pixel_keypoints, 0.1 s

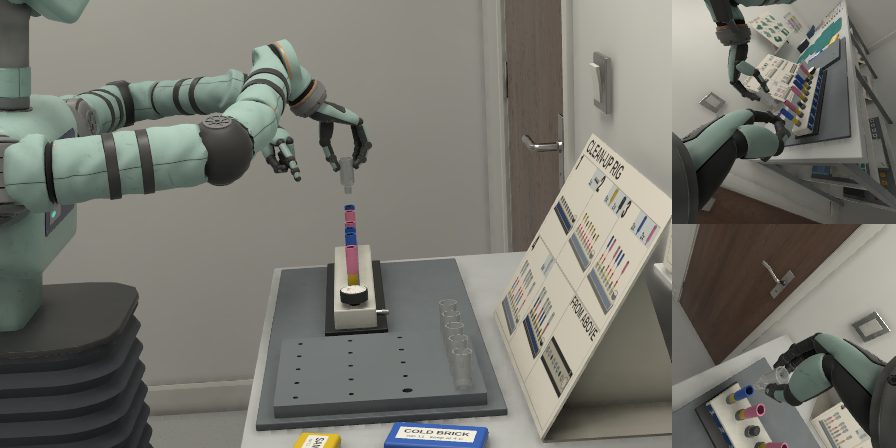R 18 -101 1843, 13 95 27, 94 -21 26, 18, tips 13 22 104, 20 53 105, 5 52 105. L -90 -78 1994, 23 97 5, -60 10 79, 0, tips 28 -65 80, 24 -92 102, 5 -34 53. Base. Camera 576, -7 -96 -26

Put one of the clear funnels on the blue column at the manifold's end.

R500303501504412502517408500t500508498i500496499m500495498 L433335500t500499500i500500500m500499500
